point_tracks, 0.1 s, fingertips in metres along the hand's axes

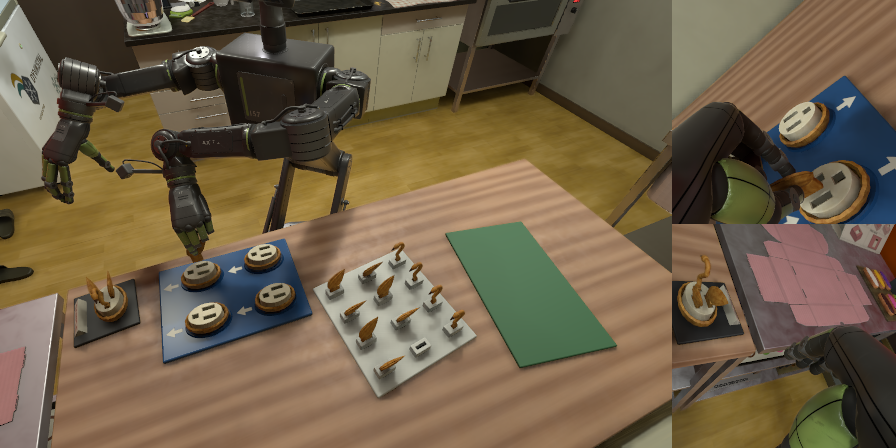R -561 -95 801, -2 69 72, -38 66 -64, 96, tips 15 -12 123, 21 106 124, 4 106 125, -13 107 122, -28 104 102. L -317 51 788, 4 78 62, -35 -58 74, 0, tips 15 -36 124, 16 -57 126, 7 -44 68, -10 -41 60, -22 -40 54. Base. Camera 728, 2 -68 -73
0: (59.2, 135.5, 0.715)
1: (108.3, 167.0, 0.839)
2: (65.8, 197.1, 0.764)
3 thumb: (0.015, -0.012, 0.123)
4 index: (0.021, 0.106, 0.124)
5 middle: (0.004, 0.106, 0.125)
6 ring: (-0.013, 0.107, 0.122)
7 little: (-0.028, 0.104, 0.102)
10: (176.0, 202.1, 0.713)
11: (192.9, 243.3, 0.795)
12: (193.3, 248.9, 0.781)
13 thumb: (0.015, -0.036, 0.124)
14 index: (0.016, -0.057, 0.126)
15 middle: (0.007, -0.044, 0.068)
16 ring: (-0.010, -0.041, 0.060)
17 little: (-0.022, -0.040, 0.054)
base: (0.000, 0.000, 0.000)

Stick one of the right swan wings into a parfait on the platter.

0: (59.2, 135.5, 0.714)
1: (108.3, 167.1, 0.839)
2: (65.7, 197.2, 0.764)
10: (176.9, 203.5, 0.717)
11: (193.8, 244.3, 0.800)
12: (194.3, 249.8, 0.785)
13 thumb: (0.016, -0.039, 0.123)
14 index: (0.016, -0.053, 0.124)
15 middle: (0.007, -0.044, 0.067)
17 little: (-0.021, -0.040, 0.054)
